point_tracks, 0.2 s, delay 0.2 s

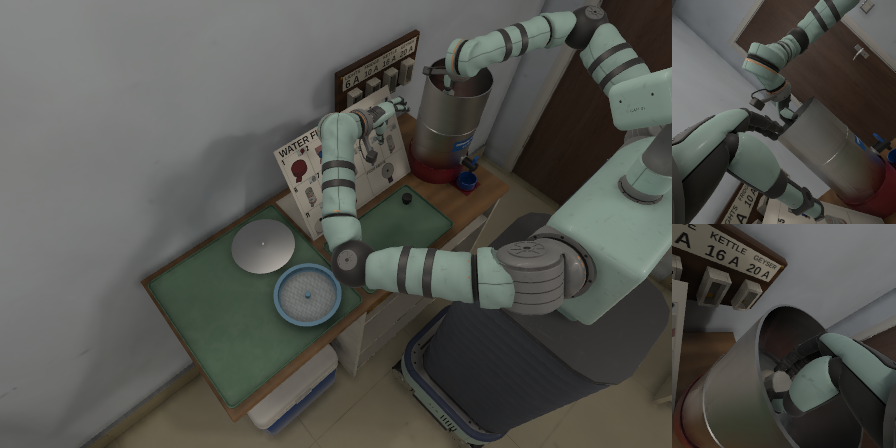R 307 -362 1147, -1 55 84, 28 -80 53, 24, tips 14 21 104, 18 56 105, 4 58 105. L 141 -244 1022, 41 12 90, -59 79 16, 81, tips 13 11 103, 18 -89 104, 4 -89 105. Base. Camera 1870, 0 -55 -83
0: (457.2, 52.8, 1.046)
1: (445.2, 96.7, 1.135)
2: (447.3, 86.6, 1.158)
3: (0.014, 0.021, 0.104)
4: (0.018, 0.056, 0.105)
5: (0.004, 0.058, 0.105)
10: (376.9, 105.3, 0.913)
11: (379.9, 140.6, 1.030)
12: (405.0, 106.7, 1.014)
13: (0.013, 0.011, 0.103)
14: (0.018, -0.089, 0.104)
15: (0.004, -0.089, 0.105)
base: (0.000, 0.000, 0.000)

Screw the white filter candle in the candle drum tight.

0: (457.0, 53.2, 1.046)
1: (448.6, 98.0, 1.132)
2: (444.1, 86.8, 1.159)
3: (0.014, 0.019, 0.105)
4: (0.018, 0.059, 0.105)
5: (0.004, 0.060, 0.105)
10: (376.9, 105.5, 0.913)
11: (379.9, 140.8, 1.029)
12: (405.0, 106.8, 1.013)
15: (0.003, -0.089, 0.106)
